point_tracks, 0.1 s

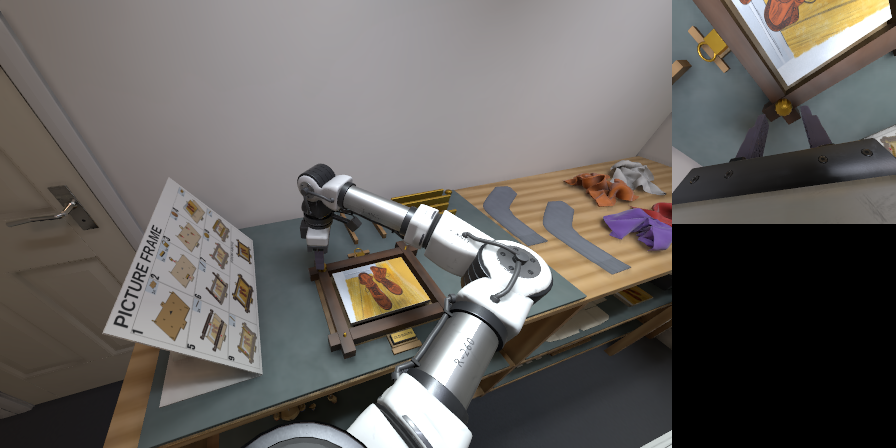R -39 87 663, 0 77 63, -6 63 -77, 46. Base. Camera 1426, 0 -77 -64
0: (318.4, 220.7, 0.587)
1: (321.6, 247.2, 0.689)
2: (318.9, 265.6, 0.638)
base: (0.000, 0.000, 0.000)

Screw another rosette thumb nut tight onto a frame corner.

base: (0.000, -0.002, 0.000)
